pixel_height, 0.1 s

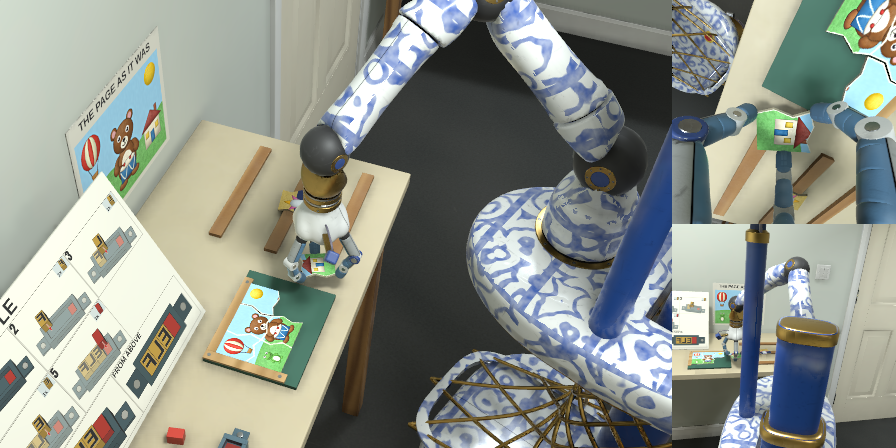R 31 1112 971, 0 100 -1, -94 0 33, 58, tips 0 -38 146, 33 18 146, -31 18 147. Camera 1164, 4 72 69, 100 -5 0

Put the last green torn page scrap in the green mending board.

R308282046500531501485t500502500i497498499m503499499
